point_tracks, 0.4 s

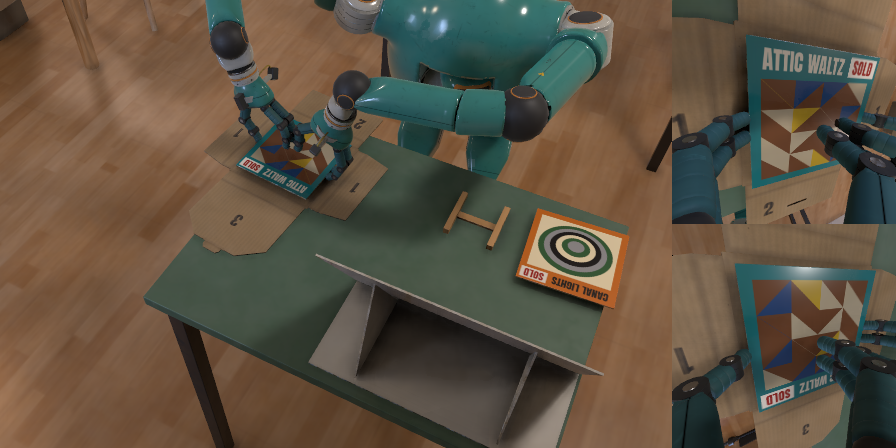R -137 -186 1488, 31 74 60, 79 15 -59, 72, tips 0 -45 145, 12 44 147, -12 44 147. L -41 -137 1449, -30 45 84, -80 -60 3, 72, tips 0 45 146, 12 -44 147, -12 -44 147. Base. Camera 1075, 0 -63 -78
0: (250.3, 89.3, 1.415)
1: (256.1, 135.2, 1.515)
2: (287.7, 138.4, 1.461)
3: (0.000, -0.045, 0.145)
4: (0.012, 0.044, 0.147)
5: (-0.012, 0.044, 0.147)
10: (332.6, 125.3, 1.349)
11: (297.8, 144.8, 1.451)
12: (333.0, 171.0, 1.448)
13: (0.000, 0.045, 0.146)
14: (0.012, -0.044, 0.147)
15: (-0.012, -0.044, 0.147)
base: (0.000, 0.000, 0.000)

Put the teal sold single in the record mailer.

0: (247.1, 87.3, 1.418)
1: (256.1, 133.8, 1.512)
2: (282.4, 136.0, 1.466)
3: (0.000, -0.030, 0.144)
4: (0.012, 0.045, 0.147)
5: (-0.012, 0.045, 0.147)
10: (336.8, 125.9, 1.345)
11: (305.0, 147.7, 1.447)
12: (332.0, 168.2, 1.445)
13: (0.000, 0.045, 0.145)
14: (0.012, -0.034, 0.146)
15: (-0.012, -0.031, 0.146)
